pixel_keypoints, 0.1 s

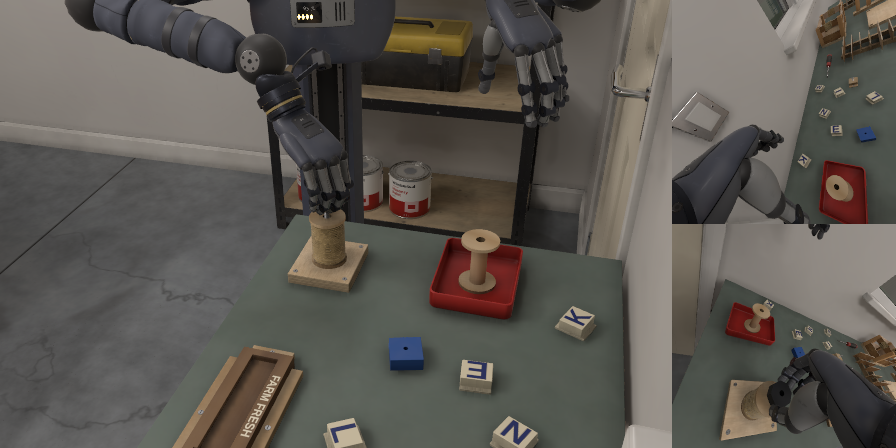R -16 -41 1085, 4 83 55, 70 37 -61, 29, tips 16 25 125, 21 70 125, 4 68 124, -12 65 122, -27 67 109. L 226 -161 941, 3 84 54, -38 -49 78, 96, tips 15 12 123, 21 -106 124, 4 -106 126, -12 -106 122, -27 -101 104. Base. Camera 683, -4 -84 -54

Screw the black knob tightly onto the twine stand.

R484357503480458499497470507t502513497i499490498m500498499l500500500 L680178500t500500501i500500500m500500500r500500500l499497498 B500500500
